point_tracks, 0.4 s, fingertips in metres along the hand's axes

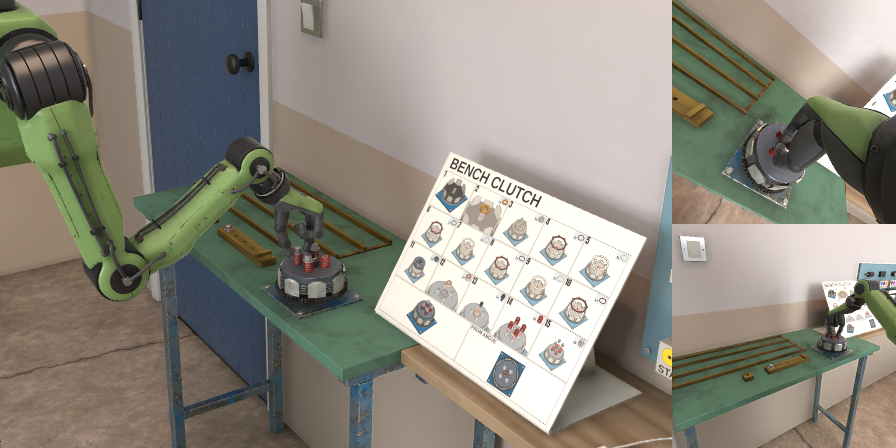R -70 43 1787, -1 92 39, 82 -22 52, 11, tips 15 28 124, 15 65 126, 6 43 74, -10 40 66. Base. Camera 844, 1 -92 -40
0: (296.3, 185.6, 1.739)
1: (289.8, 248.2, 1.778)
2: (303.9, 244.4, 1.795)
3 thumb: (0.015, 0.028, 0.124)
4 index: (0.015, 0.065, 0.126)
5 middle: (0.006, 0.043, 0.074)
6 ring: (-0.010, 0.040, 0.066)
base: (0.000, 0.000, 0.000)

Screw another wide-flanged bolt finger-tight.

0: (291.6, 183.6, 1.749)
1: (291.8, 247.6, 1.780)
2: (302.4, 243.4, 1.797)
3 thumb: (0.015, 0.031, 0.124)
4 index: (0.015, 0.062, 0.126)
5 middle: (0.005, 0.043, 0.074)
6 ring: (-0.010, 0.040, 0.067)
